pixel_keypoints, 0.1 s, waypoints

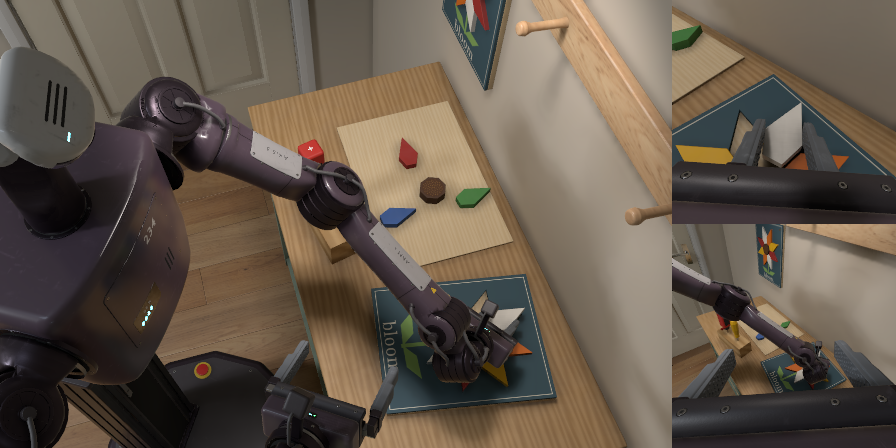R 12 176 890, 39 -53 76, 92 21 -33, 110. L 320 182 1376, 55 -25 79, 76 54 -36, 41. Base. Camera 1340, -4 -52 -86

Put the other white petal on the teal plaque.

R468818499462689499557731499 L639676502675653503653629500 B500500500
